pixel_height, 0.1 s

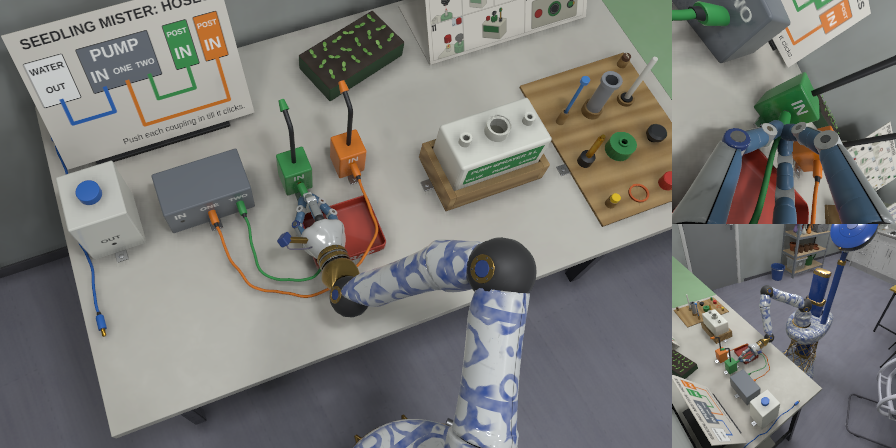R -37 1188 577, -33 28 90, 77 -48 43, 0, tips 0 -8 147, 2 2 144, -9 7 147. Base. Camera 1242, 2 91 40, 100 -2 0

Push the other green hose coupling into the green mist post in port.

R304195054502498500500t500506497i498498498m509494495 B500500500
